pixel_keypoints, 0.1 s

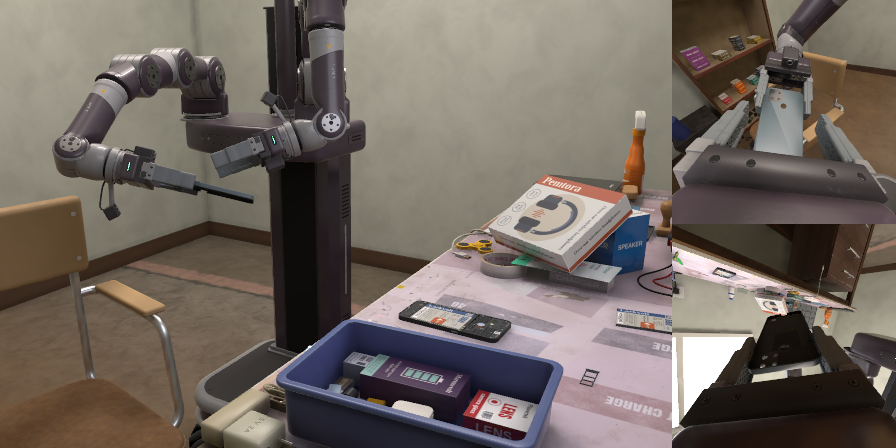R -277 -76 1223, 97 23 9, -11 8 99, 76. L -220 -113 1231, -92 36 -13, -10 9 99, 94. Camera 423, -1 -96 -28

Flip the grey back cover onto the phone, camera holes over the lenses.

R292417500352434503357444498 L442381500386421500382405500
